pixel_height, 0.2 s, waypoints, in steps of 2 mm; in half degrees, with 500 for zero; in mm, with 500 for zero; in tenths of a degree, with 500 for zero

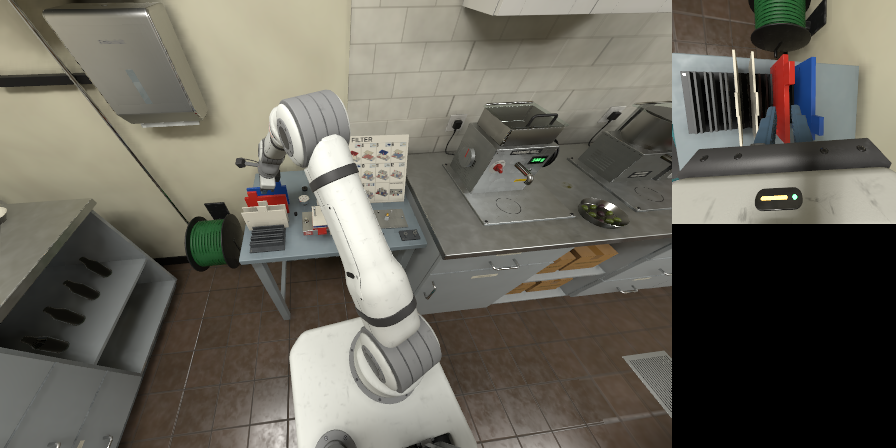R -280 583 663, -38 88 27, -16 -35 92, 19. Base. Camera 1620, 0 77 64, 100 0 0

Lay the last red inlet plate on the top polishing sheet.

R254185518472502514500 B500500500
